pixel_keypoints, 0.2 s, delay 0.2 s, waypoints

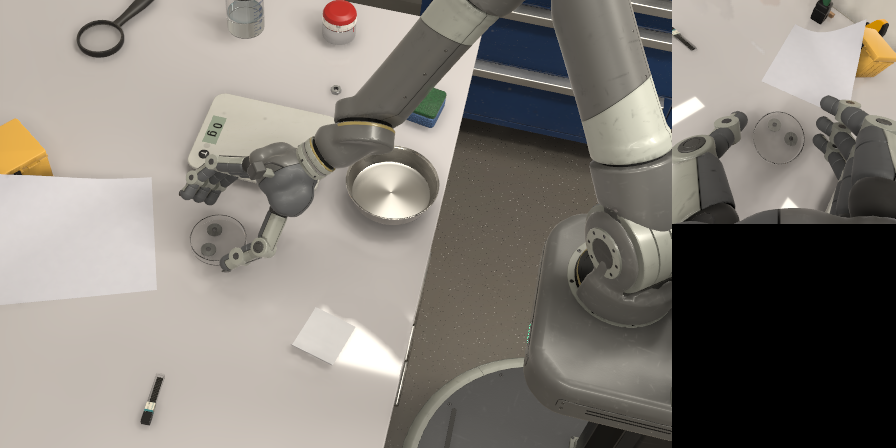R -180 0 1521, -79 50 35, -40 -86 32, 95, tips 0 -63 176, 30 56 178, 0 56 178, -30 56 178. Camera 1307, 4 -58 -82

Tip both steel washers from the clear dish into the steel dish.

R442444505396554505368454506t500502499i500503500m500503500r500503500
